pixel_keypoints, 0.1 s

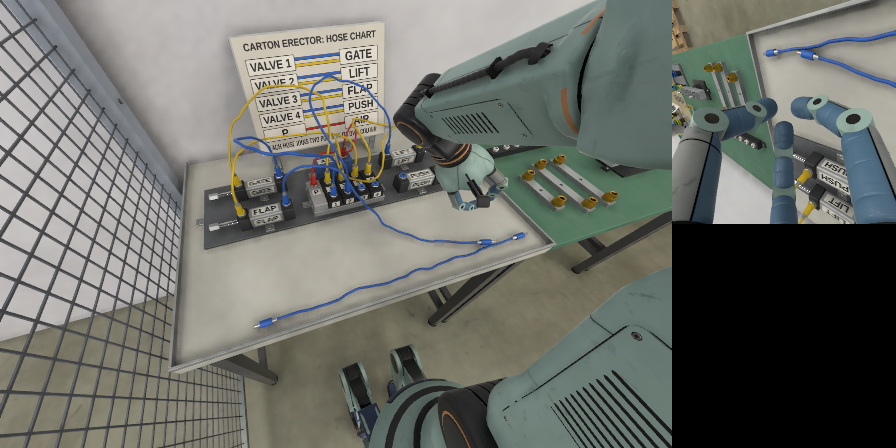R 300 -58 509, 67 41 62, -68 1 73, 15, tips 0 -15 147, 14 8 147, -13 7 147. Base. Head -17 53. Camera 553, 0 -60 -80

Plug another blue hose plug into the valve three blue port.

R624432619653473593639477580t500500500i501500500m500500500 B500500500
